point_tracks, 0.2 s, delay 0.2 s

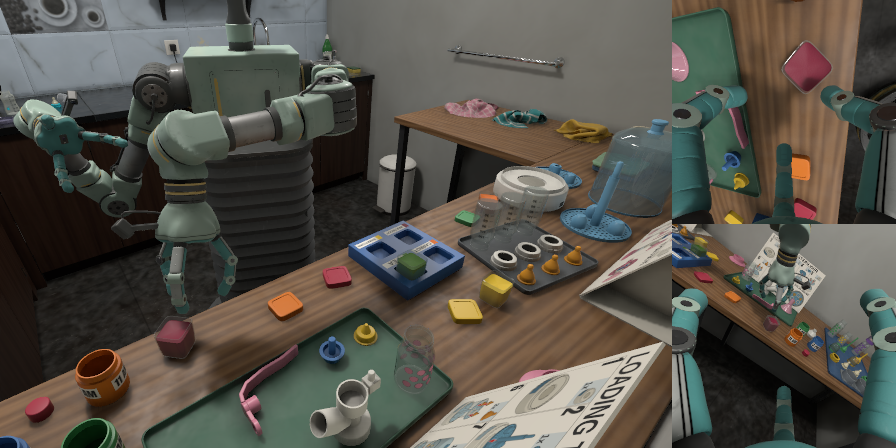R -525 -150 777, 76 40 -51, -64 35 -69, 142, tips 0 -82 147, 71 41 147, -71 41 147. L -231 111 610, 0 98 19, -88 -9 46, 77, tips 0 46 147, 40 -23 146, -40 -23 147. Base. Camera 528, 1 -85 -52
0: (57.3, 133.5, 0.838)
1: (120.5, 142.1, 0.833)
2: (33.2, 159.0, 0.722)
3: (0.000, -0.082, 0.147)
4: (0.071, 0.041, 0.147)
5: (-0.071, 0.041, 0.147)
10: (187.0, 218.6, 0.587)
11: (171.9, 286.5, 0.632)
12: (214.3, 297.2, 0.587)
13: (0.000, 0.046, 0.147)
14: (0.040, -0.023, 0.146)
15: (-0.040, -0.023, 0.147)
base: (0.000, 0.000, 0.000)

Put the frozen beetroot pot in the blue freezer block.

0: (57.4, 133.4, 0.838)
1: (120.6, 142.1, 0.833)
2: (33.3, 158.7, 0.722)
10: (167.8, 237.0, 0.590)
11: (153.2, 302.2, 0.637)
12: (188.9, 317.5, 0.584)
13: (0.000, 0.047, 0.147)
14: (0.040, -0.023, 0.147)
base: (0.000, 0.000, -0.001)
